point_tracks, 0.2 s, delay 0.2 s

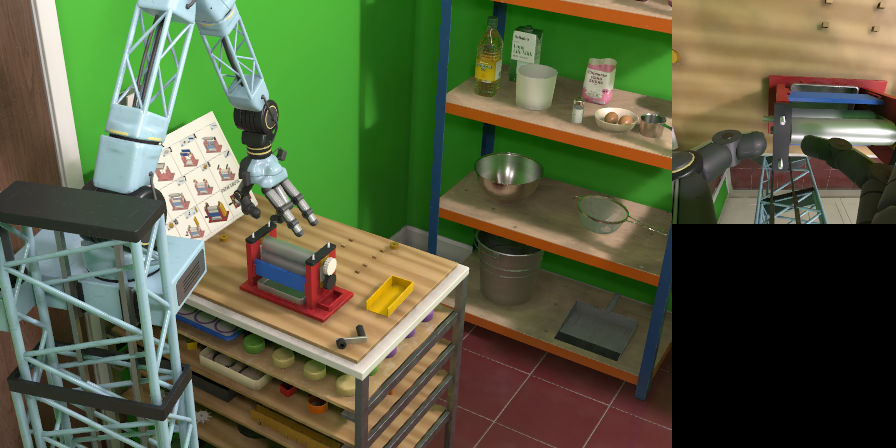R -175 -13 2295, 4 87 49, 83 24 -50, 34, tips 0 -30 158, 30 124 157, 0 27 160, -30 125 157. Base. Camera 1347, 0 -86 -51
0: (260.6, 174.3, 2.236)
1: (256.0, 215.2, 2.308)
2: (273.2, 220.3, 2.281)
3: (0.000, -0.030, 0.158)
4: (0.030, 0.124, 0.157)
5: (0.000, 0.027, 0.160)
6: (-0.030, 0.125, 0.157)
base: (0.000, 0.000, 0.000)

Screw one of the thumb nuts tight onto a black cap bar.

0: (260.4, 174.3, 2.236)
1: (238.4, 209.9, 2.336)
2: (291.3, 225.7, 2.252)
3: (0.000, -0.090, 0.177)
5: (0.000, 0.090, 0.178)
6: (-0.030, 0.126, 0.157)
